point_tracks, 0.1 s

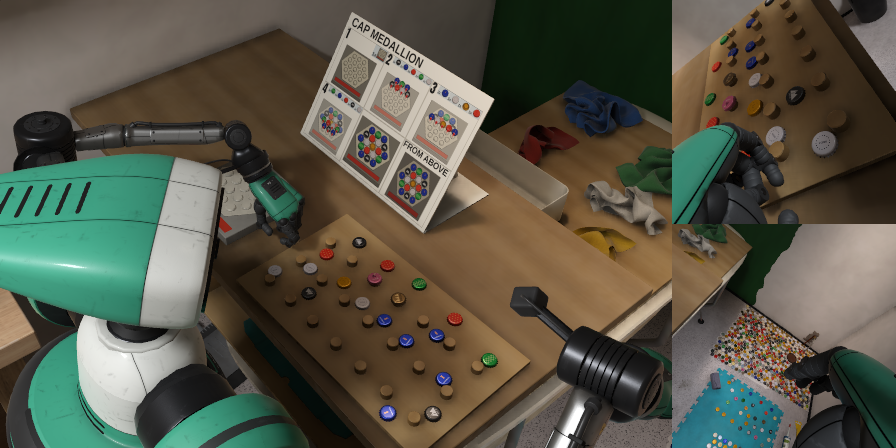R 295 205 775, 0 71 70, 82 -40 41, 96, tips 15 -12 123, 21 106 124, 4 106 125, -13 107 122, -28 104 102. L -115 30 1428, -2 71 71, -77 -46 44, 11, tips 17 -29 107, 17 -66 108, 6 -44 74, -10 -41 66, -22 -39 60. Base. Camera 1914, 0 -71 -70
0: (648.2, 350.1, 0.691)
1: (576.6, 445.9, 0.751)
2: (649.1, 389.8, 0.799)
3: (0.015, -0.012, 0.123)
4: (0.021, 0.106, 0.124)
5: (0.004, 0.106, 0.125)
6: (-0.013, 0.107, 0.122)
7: (-0.028, 0.104, 0.102)
10: (273.8, 193.3, 1.343)
11: (270.3, 234.7, 1.435)
12: (282.1, 242.3, 1.421)
13: (0.017, -0.029, 0.107)
14: (0.017, -0.066, 0.108)
15: (0.006, -0.044, 0.074)
16: (-0.010, -0.041, 0.066)
17: (-0.022, -0.039, 0.060)
base: (0.000, 0.000, 0.000)

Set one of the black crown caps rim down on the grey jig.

0: (648.3, 350.2, 0.691)
1: (576.6, 446.0, 0.751)
2: (649.2, 389.9, 0.799)
10: (282.6, 205.4, 1.321)
11: (276.0, 245.5, 1.415)
12: (292.9, 255.8, 1.397)
13: (0.016, -0.021, 0.107)
14: (0.016, -0.073, 0.107)
15: (0.006, -0.044, 0.075)
17: (-0.021, -0.039, 0.060)
